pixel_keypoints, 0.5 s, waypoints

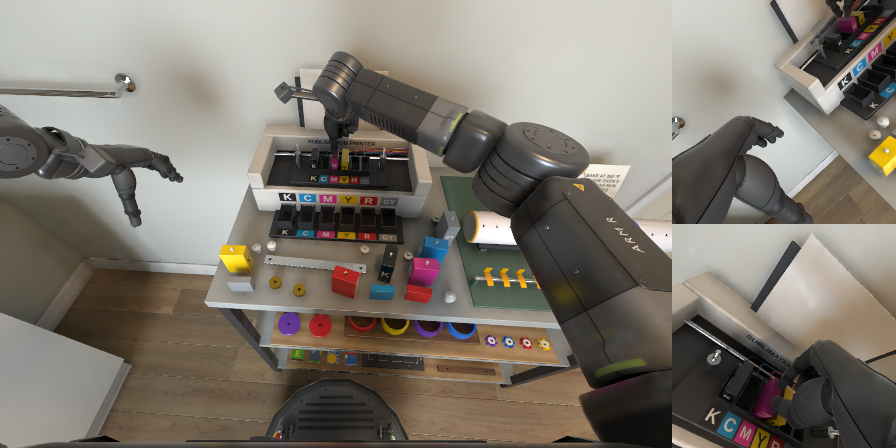R -2 -192 663, 0 62 78, 7 -78 62, 2, tips 15 35 124, 16 59 125, 7 44 74, -10 40 66, -21 39 59. L -340 -51 510, 0 62 78, -25 76 -60, 96, tips 15 12 123, 21 -106 124, 4 -106 125, -13 -107 122, -28 -104 102. Base. Head 0 50. Camera 561, 0 -62 -78

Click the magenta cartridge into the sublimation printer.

R498317512498392507498382514t500498501i499502500m500500500r500500500l501500500 L281378499300493500340429500 B500500500
